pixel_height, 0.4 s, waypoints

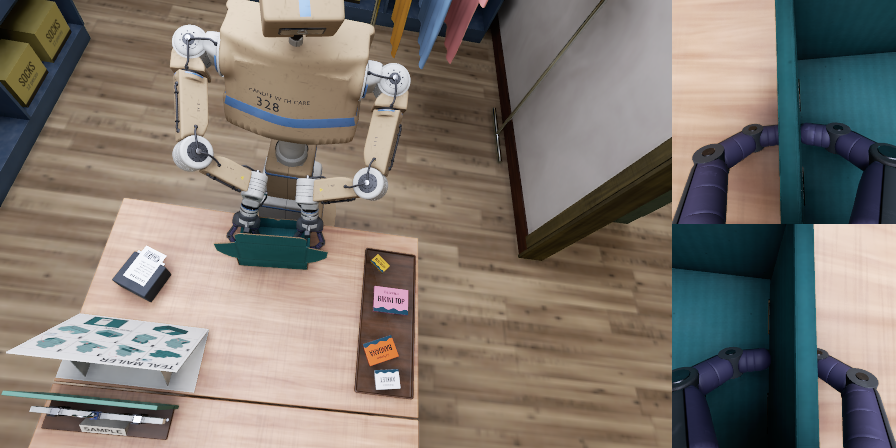R -176 1297 504, -21 83 -52, -98 -20 6, 5, tips 0 -18 127, 0 4 131. L 71 1289 496, 8 84 -53, -99 11 3, 4, tips 0 19 129, 0 -2 130. Base. Camera 1303, 11 90 42, 99 -13 0

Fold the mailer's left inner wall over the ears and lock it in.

R240246000500500501495t500501501i500491495 L308250009500500495496t500497498i500513491 B500500500
